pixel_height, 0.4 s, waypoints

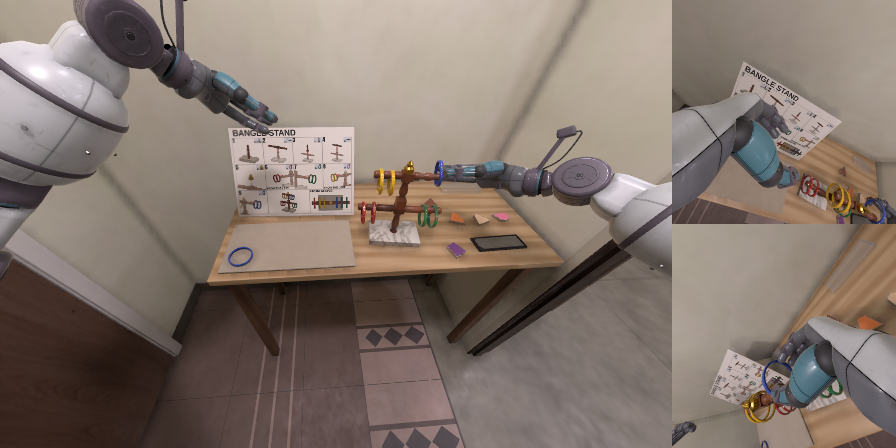R 301 322 531, -98 10 18, 20 54 82, 47, tips 21 23 153, 33 88 154, 9 93 155. L -163 189 542, 81 58 9, 42 -47 -78, 68, tips 22 -14 153, 33 -103 154, 9 -102 155. Base. Camera 554, 0 70 72, 100 0 0

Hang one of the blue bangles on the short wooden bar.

R441177227501495505485t501513498i499494499m500493498 L265119365500500500499t500500500i500500500m500500500
